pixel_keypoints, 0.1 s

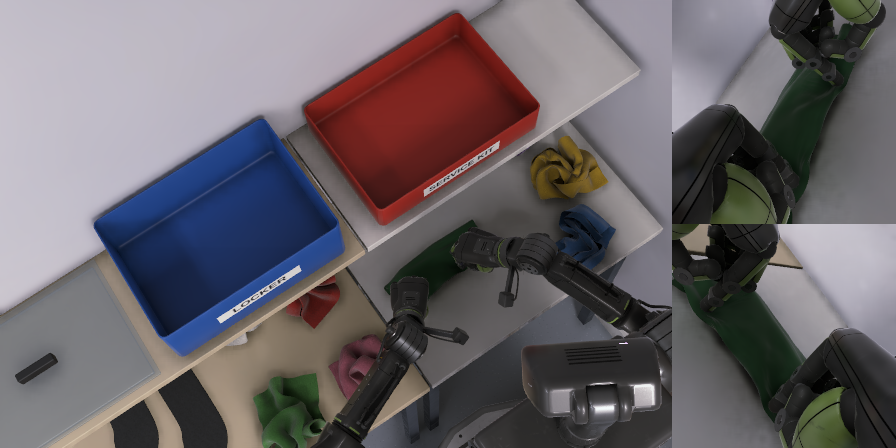R 272 87 2011, -6 30 95, -91 -40 7, 0, tips 21 44 80, 17 49 125, 6 44 75, -10 40 66, -22 39 59. L 174 161 1991, 11 21 97, -6 98 -20, 0, tips 21 -44 80, 17 -49 125, 6 -43 74, -10 -40 66, -22 -39 60. Base. Camera 1932, -10 -37 -92

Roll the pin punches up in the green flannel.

R640542500634567499625562500t501500500i500499500m500500500r500500501l500500500 L582605500583625500584610500t500500500i499500500m500500500r500500501l500500500 B500500500
